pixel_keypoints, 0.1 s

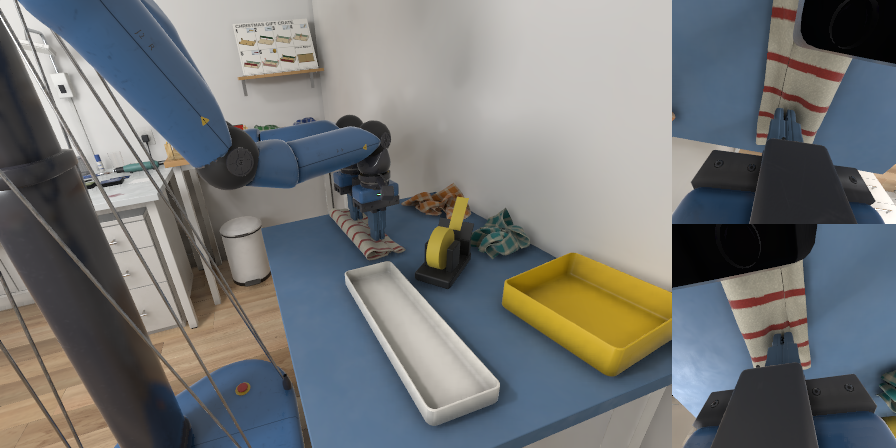R 99 22 807, 10 90 42, 93 -23 29, 3. L 56 -26 922, 10 90 42, -93 23 -28, 4. Base. Camera 397, -10 -90 -42

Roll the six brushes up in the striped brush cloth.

R538442501535515500545511502 L516422501514488500524484502
